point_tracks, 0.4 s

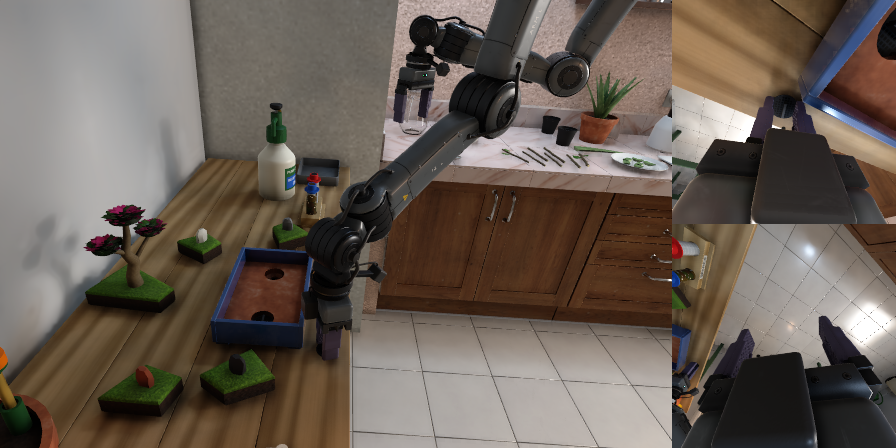R 204 -294 1119, -6 87 48, 74 -29 61, 94. L -15 214 734, -6 87 48, -28 -48 83, 30. Base. Camera 1397, 6 -87 -48
0: (417.1, 67.4, 1.061)
1: (396.6, 117.0, 1.084)
2: (423.2, 111.7, 1.153)
10: (329.9, 289.7, 0.676)
11: (322.7, 333.6, 0.754)
12: (330.1, 353.8, 0.713)
base: (0.000, 0.000, 0.000)

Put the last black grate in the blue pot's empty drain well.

0: (417.2, 67.4, 1.061)
1: (396.6, 116.9, 1.084)
2: (423.2, 111.6, 1.153)
10: (330.4, 290.3, 0.677)
11: (325.3, 339.9, 0.744)
12: (328.3, 348.1, 0.727)
